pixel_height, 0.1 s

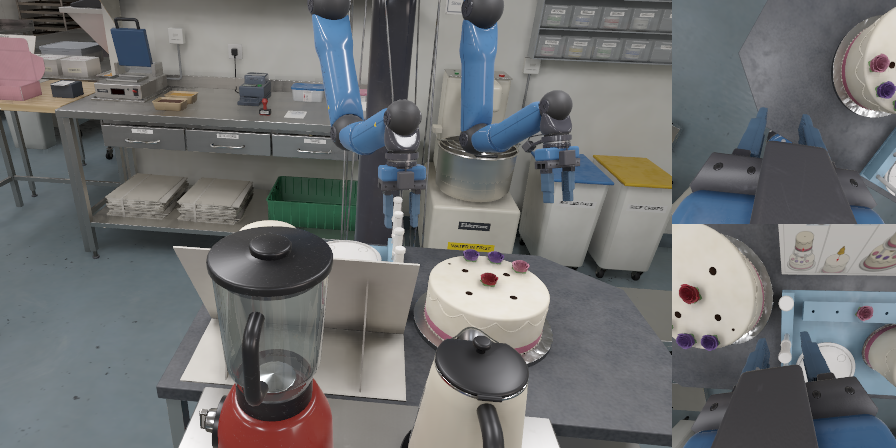R 158 488 1010, 5 97 -22, -99 2 -11, 46. L 567 485 1165, 11 93 -34, -96 0 -29, 46. Base. Camera 696, 1 44 90, 100 -3 0

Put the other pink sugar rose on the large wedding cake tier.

R377221207499494501500 L557196211 B500500500
